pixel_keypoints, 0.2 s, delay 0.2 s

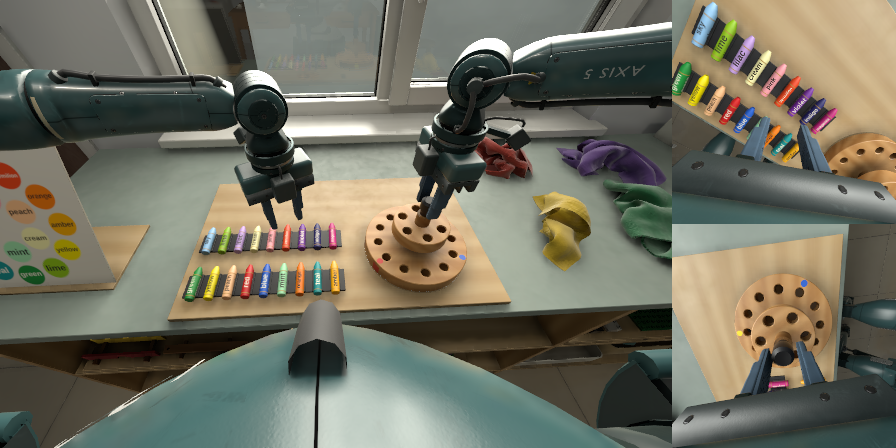R 165 -36 450, -1 66 75, 17 74 -65, 34. L -95 -13 472, 1 66 75, 88 -36 31, 39. Base. Head -3 49. Camera 467, 0 -66 -75

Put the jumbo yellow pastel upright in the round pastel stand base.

R615378502576461480606476523 L437408501 B500500500
